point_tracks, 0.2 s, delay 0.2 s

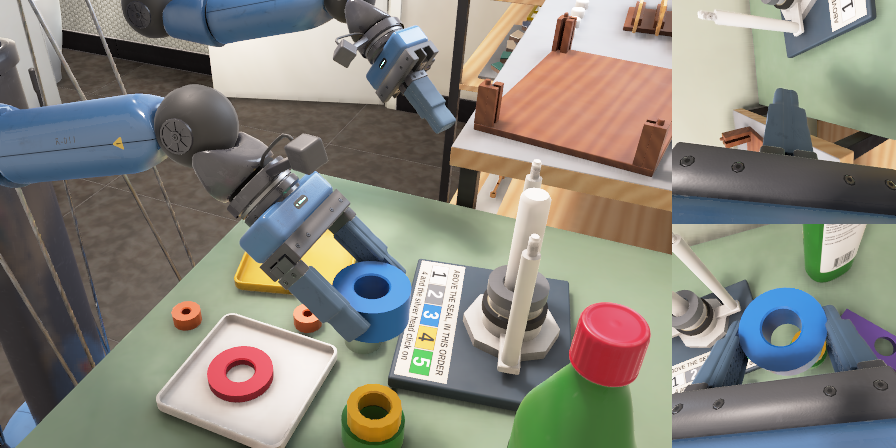R 32 68 608, 71 70 4, -47 52 -72, 71. L 141 -138 877, 55 82 -19, -36 43 82, 0. Base. Camera 1418, -1 -81 -58
0: (276.8, 205.2, 0.602)
1: (389.5, 268.2, 0.640)
2: (347.1, 327.3, 0.575)
10: (389.9, 50.8, 0.899)
11: (436.8, 123.8, 0.885)
12: (444.3, 115.4, 0.868)
base: (0.000, 0.000, 0.000)

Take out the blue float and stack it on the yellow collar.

0: (264.4, 273.6, 0.642)
1: (369.9, 336.2, 0.672)
2: (323.5, 393.4, 0.613)
10: (390.2, 51.1, 0.899)
11: (437.1, 124.1, 0.885)
12: (444.5, 115.7, 0.868)
